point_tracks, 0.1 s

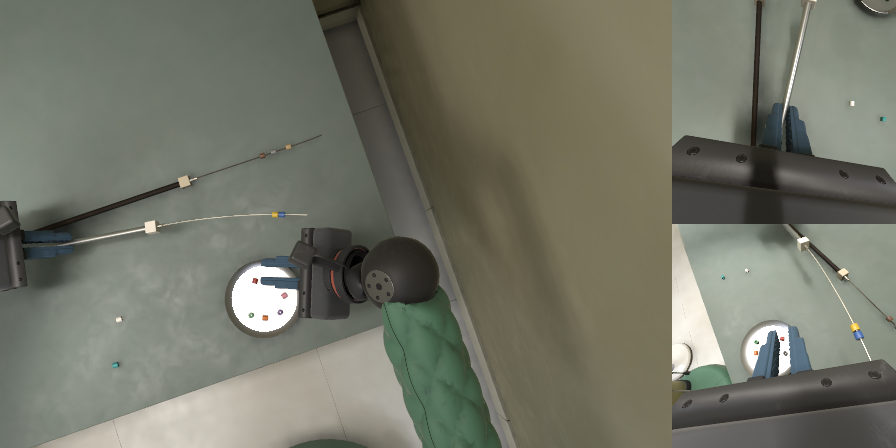R -87 65 820, -76 3 65, 3 -100 9, 13. L -386 28 851, 48 -1 88, 17 98 -8, 7. Camera 1677, 1 -8 -100
0: (339.0, 272.8, 0.742)
1: (270.5, 283.3, 0.818)
2: (271.5, 258.7, 0.821)
10: (-25.6, 247.1, 0.746)
11: (61.3, 252.5, 0.850)
12: (58.7, 233.6, 0.852)

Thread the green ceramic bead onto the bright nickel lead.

0: (305.1, 299.1, 0.738)
1: (260.0, 306.9, 0.836)
2: (261.1, 282.8, 0.839)
10: (-25.6, 246.7, 0.746)
11: (61.0, 249.7, 0.850)
12: (59.0, 235.7, 0.852)
